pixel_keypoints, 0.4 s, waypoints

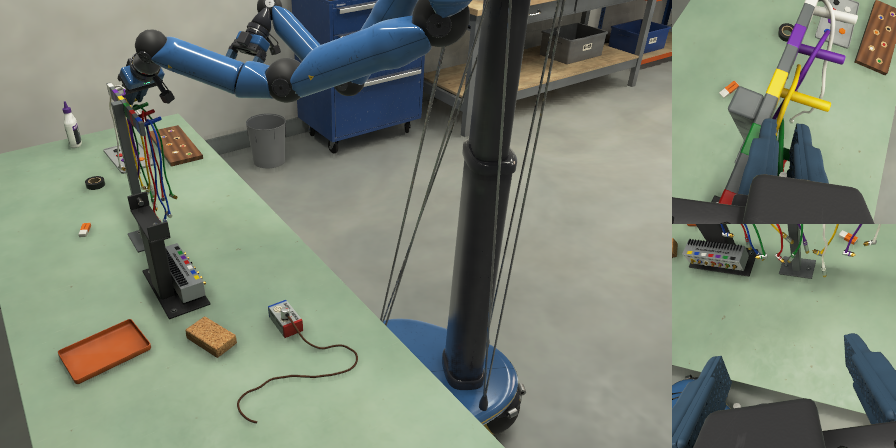R -291 -443 1891, -42 90 -7, -79 -33 52, 94. L -517 -326 1643, -44 35 83, 74 -38 56, 14. Base. Camera 1056, -2 -84 -54

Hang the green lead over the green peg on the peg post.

R418222500 L324253503321289504306295501 B500500500
